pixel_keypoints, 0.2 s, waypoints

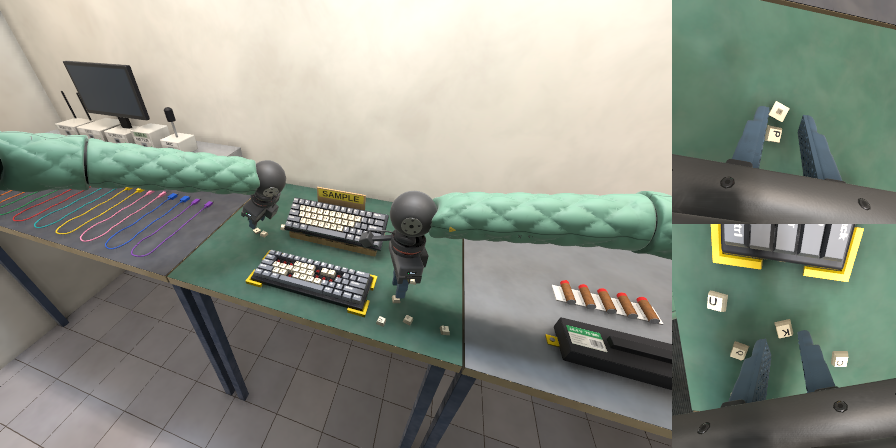R 147 147 686, 0 80 60, -3 -60 80, 28. L -238 -10 887, -34 49 80, 47 -65 60, 30. Camera 578, 0 -80 -60

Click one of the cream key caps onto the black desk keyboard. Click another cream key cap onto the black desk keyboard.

R569535500564604500559581500 L427465501427488501415502503
